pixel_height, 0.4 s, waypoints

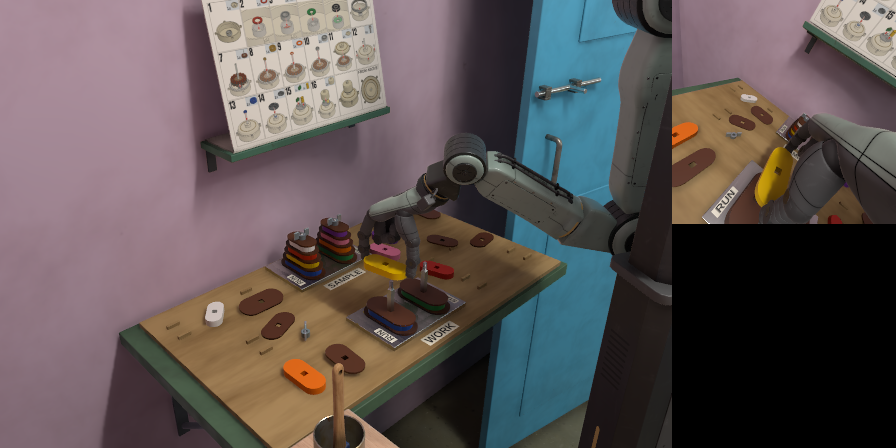R 88 621 1037, -7 99 -8, -78 -1 63, 59, tips 20 2 149, 20 107 150, 8 54 75, -13 52 67. Base. Camera 777, -1 46 89, 100 2 0

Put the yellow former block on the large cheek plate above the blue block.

R391266146500518499485t501525500i502478500m500499501r500500500 B500500500
